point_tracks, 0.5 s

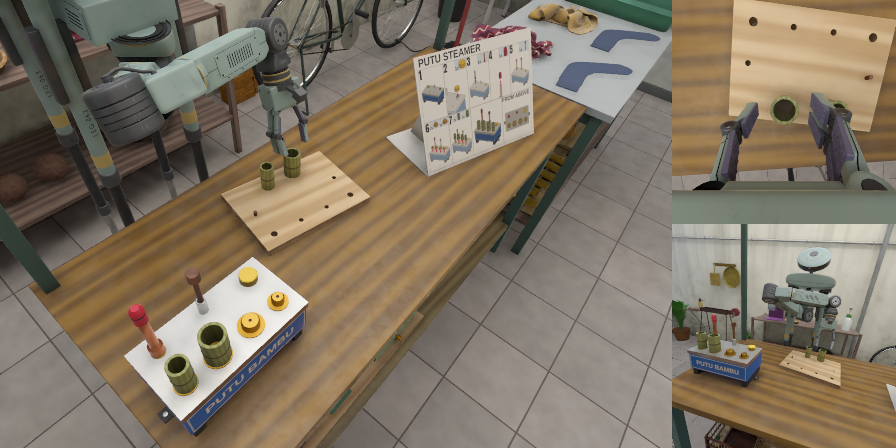R -107 -201 1049, 16 81 57, -71 50 -50, 65. Base. Camera 781, 7 -66 -75
0: (279.7, 92.4, 0.980)
1: (304.1, 133.7, 1.070)
2: (277.6, 147.6, 1.027)
base: (0.000, 0.000, 0.000)

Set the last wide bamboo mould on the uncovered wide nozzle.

0: (279.7, 97.1, 0.989)
1: (304.0, 137.6, 1.079)
2: (277.6, 151.7, 1.036)
